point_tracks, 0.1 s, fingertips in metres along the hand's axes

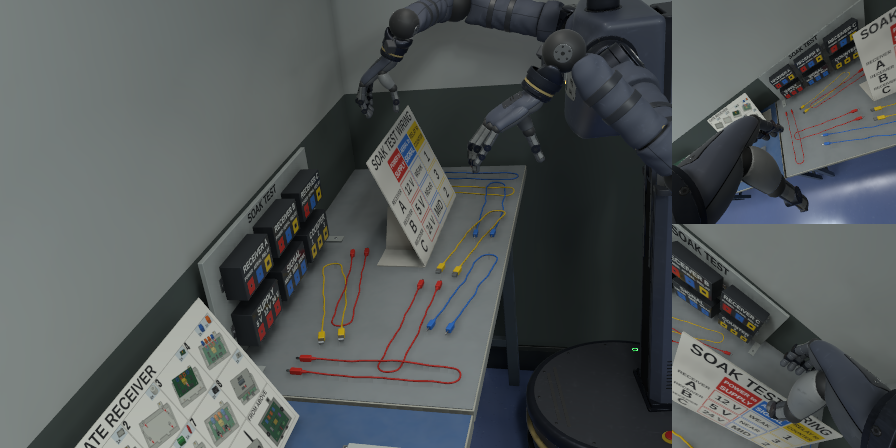R 116 -289 1963, 27 89 38, -92 12 37, 57, tips 15 11 124, 21 82 126, 4 83 125, -12 83 122, -27 86 109. L 319 -120 1446, 15 89 43, 98 -9 -15, 96, tips 15 12 123, 21 -106 124, 4 -106 125, -13 -107 122, -28 -104 102. Base. Camera 953, -15 -89 -43
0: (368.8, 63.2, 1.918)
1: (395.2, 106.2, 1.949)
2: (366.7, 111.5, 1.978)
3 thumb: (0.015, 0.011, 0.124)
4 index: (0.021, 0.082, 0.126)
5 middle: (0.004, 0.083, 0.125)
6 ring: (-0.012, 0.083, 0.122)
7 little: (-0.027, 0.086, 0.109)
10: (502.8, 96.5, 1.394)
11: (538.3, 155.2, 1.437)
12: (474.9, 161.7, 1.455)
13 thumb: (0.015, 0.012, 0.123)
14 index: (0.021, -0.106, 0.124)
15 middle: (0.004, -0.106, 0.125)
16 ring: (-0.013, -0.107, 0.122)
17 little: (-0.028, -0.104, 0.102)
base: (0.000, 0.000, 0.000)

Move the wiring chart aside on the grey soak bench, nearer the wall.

0: (371.6, 69.6, 1.948)
1: (397.3, 111.7, 1.978)
2: (372.3, 116.8, 2.006)
3 thumb: (0.016, 0.022, 0.123)
4 index: (0.021, 0.078, 0.125)
5 middle: (0.004, 0.080, 0.125)
6 ring: (-0.012, 0.079, 0.122)
7 little: (-0.027, 0.081, 0.109)
10: (502.8, 96.7, 1.394)
11: (538.4, 155.4, 1.436)
12: (474.9, 161.9, 1.454)
